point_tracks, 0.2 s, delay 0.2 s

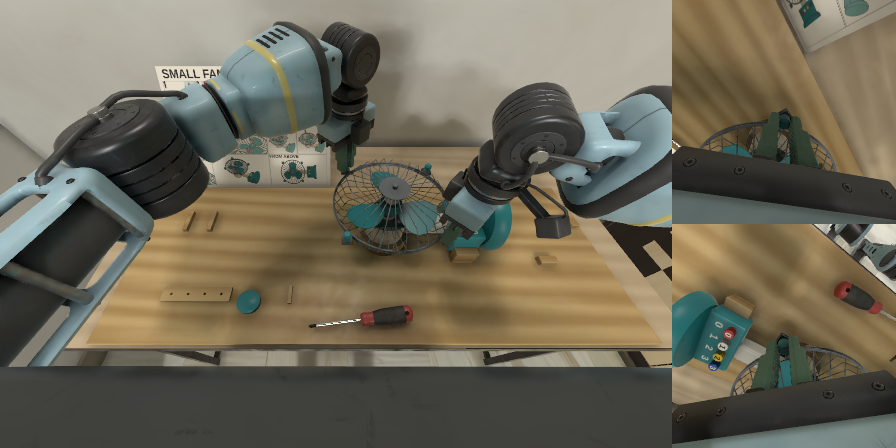R 205 19 424, -1 56 83, -71 58 -40, 14. L 21 -133 531, 1 57 82, 70 -59 40, 14. Base. Head 0 55. Camera 516, 0 -58 -81
0: (486.8, 186.9, 0.325)
1: (455.7, 228.1, 0.431)
2: (445.9, 239.4, 0.417)
10: (346.3, 110.9, 0.433)
11: (349.8, 159.0, 0.538)
12: (339.3, 166.4, 0.524)
base: (0.000, 0.000, 0.000)
head: (0.001, 0.954)

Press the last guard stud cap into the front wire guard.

0: (487.3, 184.1, 0.324)
1: (454.5, 229.2, 0.426)
2: (448.6, 236.0, 0.418)
10: (346.8, 108.7, 0.431)
11: (347.8, 159.3, 0.533)
12: (341.5, 163.7, 0.525)
